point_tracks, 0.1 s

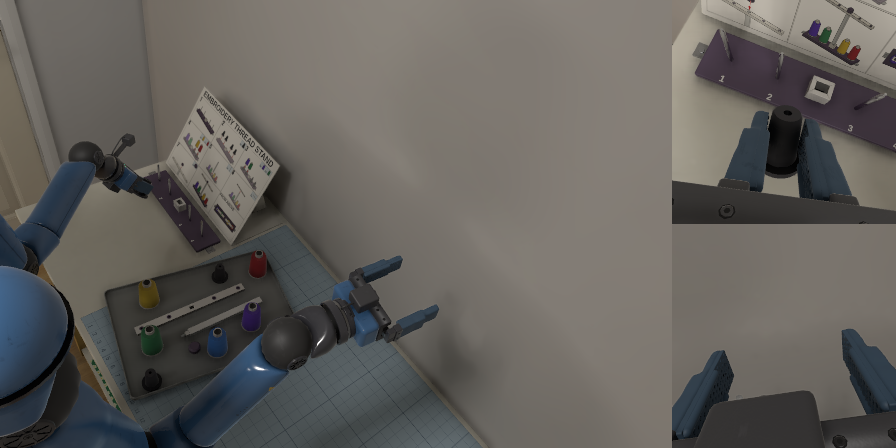R 123 104 865, 87 -32 37, 48 70 -53, 94. L -529 -106 1458, 26 22 94, 76 56 -34, 27. Base. Camera 1198, 17 -66 -73
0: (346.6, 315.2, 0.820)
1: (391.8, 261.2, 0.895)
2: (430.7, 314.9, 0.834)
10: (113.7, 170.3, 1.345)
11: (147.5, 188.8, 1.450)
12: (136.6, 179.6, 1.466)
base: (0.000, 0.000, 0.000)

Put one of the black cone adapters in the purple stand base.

0: (346.6, 315.2, 0.821)
1: (391.8, 261.1, 0.895)
2: (430.6, 314.8, 0.835)
10: (115.3, 172.8, 1.353)
11: (151.1, 183.4, 1.460)
12: (142.1, 176.4, 1.472)
